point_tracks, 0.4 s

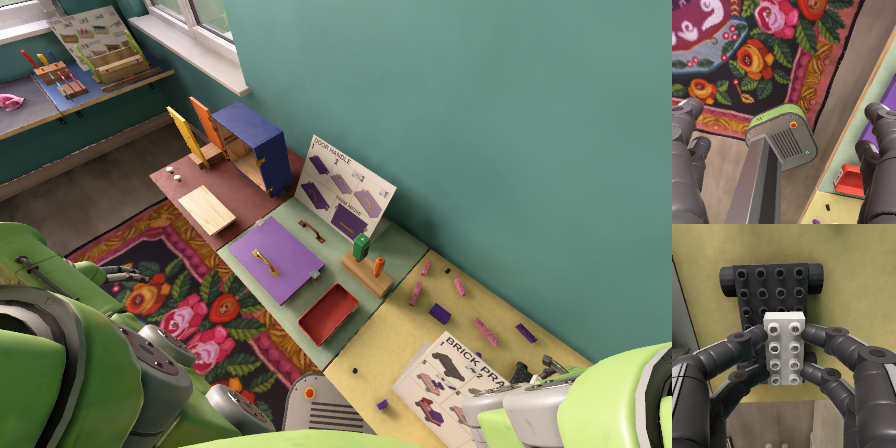R 602 469 759, 0 56 83, 70 -59 40, 24, tips 18 -19 145, 18 21 146, -18 21 146, -18 -20 145. L -531 185 634, 0 57 82, 51 -71 49, 126, tips 18 74 147, 18 -74 147, -18 -74 147, -18 74 147. Base. Camera 955, 0 -57 -82
0: (577.6, 385.2, 0.659)
1: (542.9, 394.1, 0.750)
2: (548.9, 381.1, 0.768)
3: (0.018, -0.019, 0.145)
4: (0.018, 0.021, 0.146)
5: (-0.018, 0.021, 0.146)
6: (-0.018, -0.020, 0.145)
10: (71.1, 281.1, 0.535)
11: (138.9, 275.8, 0.670)
12: (82.6, 328.3, 0.598)
13: (0.018, 0.074, 0.147)
14: (0.018, -0.074, 0.147)
15: (-0.018, -0.074, 0.147)
16: (-0.018, 0.074, 0.147)
base: (0.000, 0.000, 0.000)

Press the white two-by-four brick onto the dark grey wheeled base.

0: (573.3, 386.4, 0.662)
1: (540.2, 393.4, 0.755)
2: (544.1, 384.6, 0.767)
3: (0.018, 0.012, 0.128)
4: (0.018, -0.025, 0.116)
5: (-0.018, -0.025, 0.116)
6: (-0.018, 0.024, 0.116)
10: (71.1, 281.0, 0.535)
11: (138.9, 275.8, 0.670)
12: (82.6, 328.2, 0.598)
